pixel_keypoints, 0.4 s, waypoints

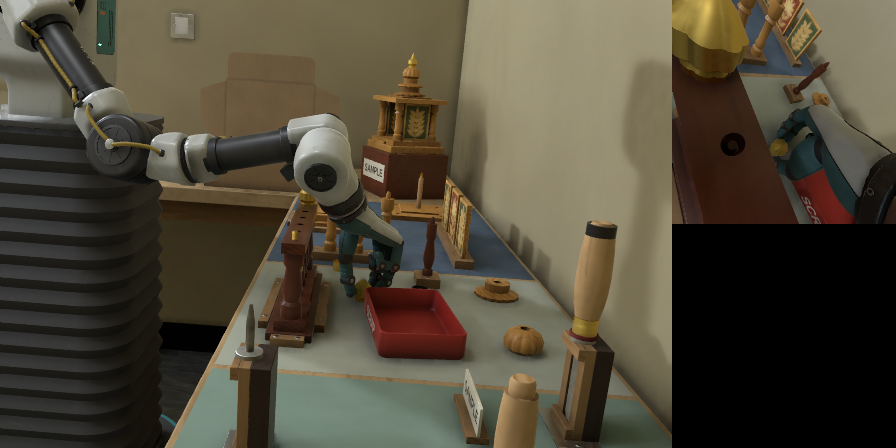R 42 94 969, -7 97 23, 79 -9 61, 32, tips 15 23 124, 24 71 125, 6 70 125, -10 40 64, -22 39 59. Base. Camera 1117, 7 -97 -23

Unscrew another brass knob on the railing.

R533371479511493479541488481t500497500i500502500m500502500r500500502l500500500 B500500500
